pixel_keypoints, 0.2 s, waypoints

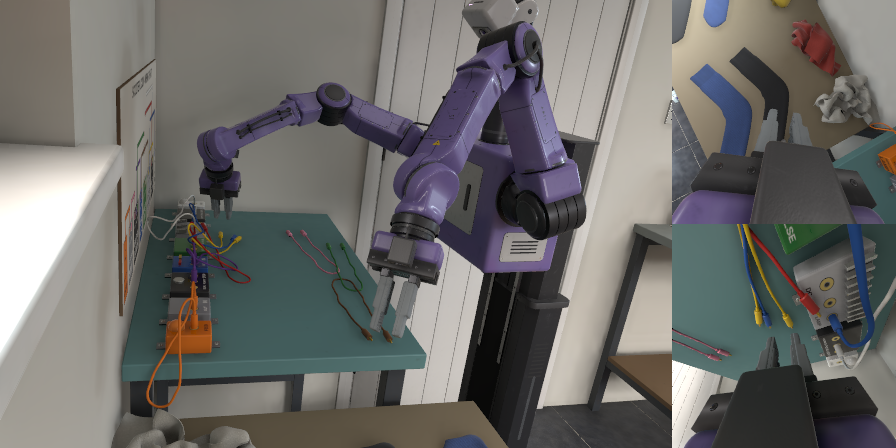R -296 -31 1456, -7 75 66, -100 -9 1, 20. L 71 138 758, -29 93 -23, -92 -20 33, 20. Base. Camera 1349, 11 -95 -31

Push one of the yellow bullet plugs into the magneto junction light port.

R387446495394490508378490502 L573526500
